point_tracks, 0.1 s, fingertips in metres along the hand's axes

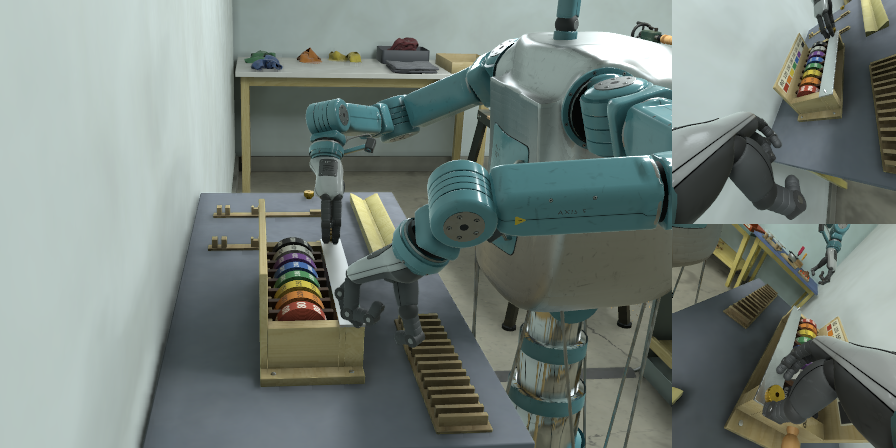R -9 14 1419, -3 94 34, -4 34 -94, 44, tips 14 17 125, 24 75 125, 7 75 125. L 50 135 896, -2 94 34, 78 23 -58, 30, tips 16 -15 107, 16 -78 108, 6 -44 74. Base. Camera 601, 3 -94 -34
0: (331.7, 169.2, 1.378)
1: (331.0, 224.8, 1.449)
2: (329.4, 236.5, 1.389)
3 thumb: (0.014, 0.017, 0.125)
4 index: (0.024, 0.075, 0.125)
5 middle: (0.007, 0.075, 0.125)
10: (381.2, 242.7, 0.856)
11: (394.1, 343.2, 0.882)
12: (359.8, 330.0, 0.911)
13 thumb: (0.016, -0.015, 0.107)
14 index: (0.016, -0.078, 0.108)
15 middle: (0.006, -0.044, 0.074)
base: (0.000, 0.000, 0.000)

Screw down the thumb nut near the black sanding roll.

0: (338.1, 171.1, 1.367)
1: (336.9, 228.2, 1.432)
2: (335.8, 237.7, 1.384)
3 thumb: (0.015, 0.018, 0.124)
4 index: (0.024, 0.075, 0.126)
10: (381.2, 242.7, 0.856)
11: (394.0, 343.2, 0.882)
12: (360.0, 330.0, 0.911)
15 middle: (0.007, -0.043, 0.073)
